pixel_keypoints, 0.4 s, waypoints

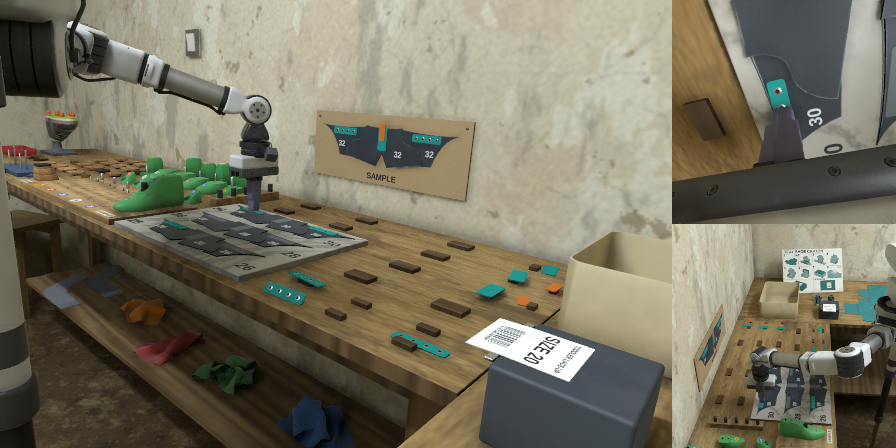R -196 -44 1162, -6 97 25, -67 15 -73, 0. Base. Camera 280, 6 -97 -24

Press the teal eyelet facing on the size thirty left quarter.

R421373460430449471411453450 B500500500
